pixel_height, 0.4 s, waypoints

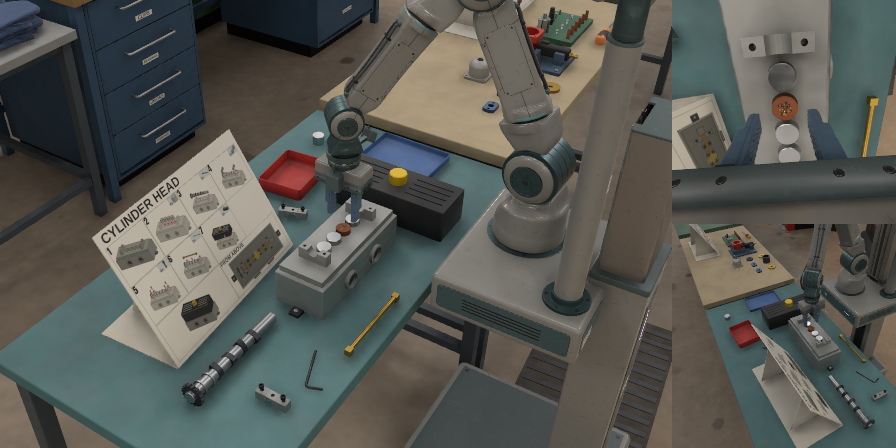R 14 996 1321, 0 100 0, 84 0 -54, 47. Camera 1144, 0 61 79, 100 0 0

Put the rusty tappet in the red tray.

R342225112500500500500
